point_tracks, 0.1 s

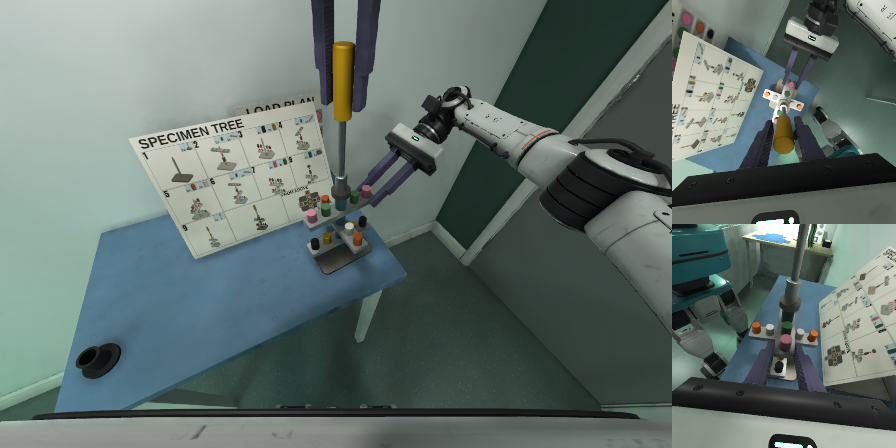R 74 -66 515, -69 70 16, -53 -65 55, 36. L 10 -180 317, 0 65 76, 88 36 -31, 39. Base. Head 0 50. Camera 1308, 0 -65 -76
0: (405.9, 155.0, 0.496)
1: (374.8, 201.3, 0.500)
2: (360.0, 187.3, 0.531)
10: (345.0, -32.7, 0.226)
11: (361.5, 99.8, 0.308)
12: (324.2, 92.1, 0.326)
base: (0.000, 0.000, 0.000)
head: (-0.001, 0.870)

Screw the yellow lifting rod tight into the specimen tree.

0: (406.0, 155.0, 0.496)
1: (373.5, 200.1, 0.503)
2: (361.1, 188.4, 0.528)
10: (344.6, -33.0, 0.226)
11: (363.1, 95.8, 0.317)
12: (321.2, 95.6, 0.318)
